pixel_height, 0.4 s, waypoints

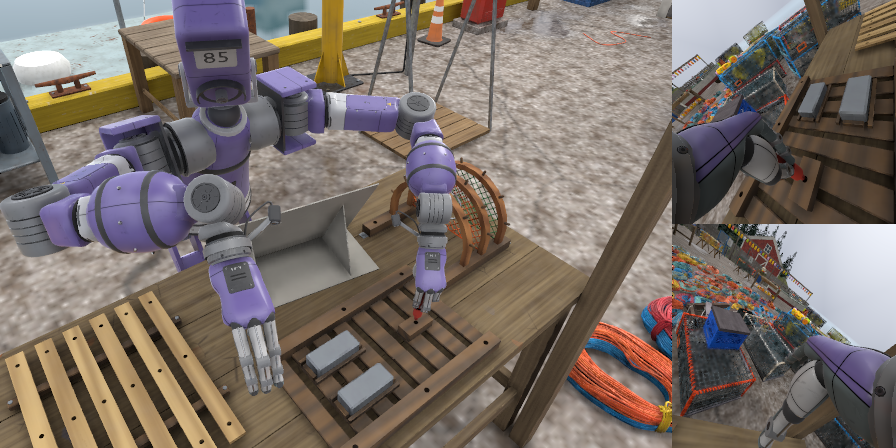R -90 577 406, 8 96 -26, 38 -27 -89, 96, tips 15 -12 123, 21 106 124, 4 106 125, -13 107 122. L 213 854 745, 0 100 0, 4 0 100, 0, tips 16 -40 124, 24 -51 125, 6 -56 125, -10 -43 55. Base. Camera 962, 1 64 77, 100 -2 0

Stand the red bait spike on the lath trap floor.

R261352385t500500500i500500500r500500500 L418301106495500497500t499490497i499504499m500509496r500500500 B500500500
